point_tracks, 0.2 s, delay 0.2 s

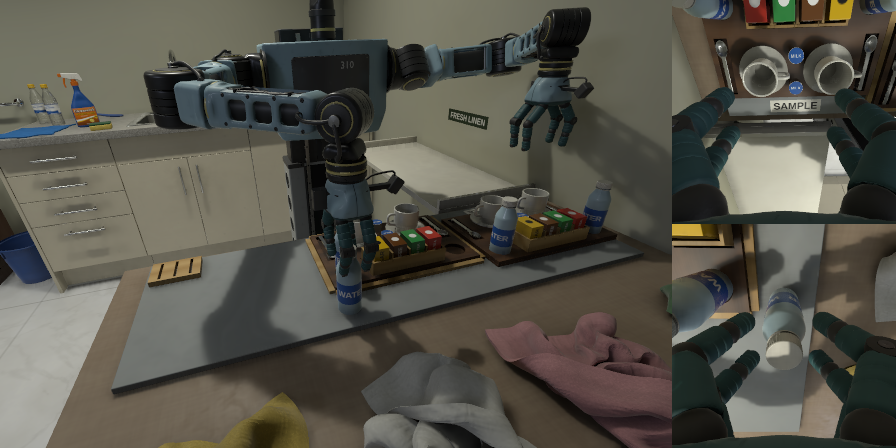R 20 52 553, 3 89 45, 31 42 -85, 45, tips 19 -30 131, 19 30 131, -19 30 131, -19 -30 131. L 457 -188 762, 4 89 45, -97 15 -21, 79, tips 19 48 131, 19 -47 132, -19 -48 131, -19 48 131. Base. Camera 420, -4 -89 -45
0: (345.7, 185.3, 0.500)
1: (340.8, 245.2, 0.581)
2: (354.4, 264.8, 0.526)
3: (0.019, -0.030, 0.131)
4: (0.019, 0.030, 0.131)
5: (-0.019, 0.030, 0.131)
6: (-0.019, -0.030, 0.131)
10: (550.5, 82.3, 0.708)
11: (518.7, 142.0, 0.752)
12: (555.8, 137.5, 0.772)
13: (0.019, 0.048, 0.131)
14: (0.019, -0.047, 0.132)
15: (-0.019, -0.048, 0.131)
16: (-0.019, 0.048, 0.131)
base: (0.000, 0.000, 0.000)

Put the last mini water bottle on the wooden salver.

0: (345.7, 203.2, 0.513)
1: (341.4, 259.2, 0.594)
2: (354.6, 279.7, 0.539)
3: (0.018, -0.030, 0.131)
6: (-0.019, -0.030, 0.132)
13: (0.019, 0.048, 0.132)
14: (0.019, -0.047, 0.131)
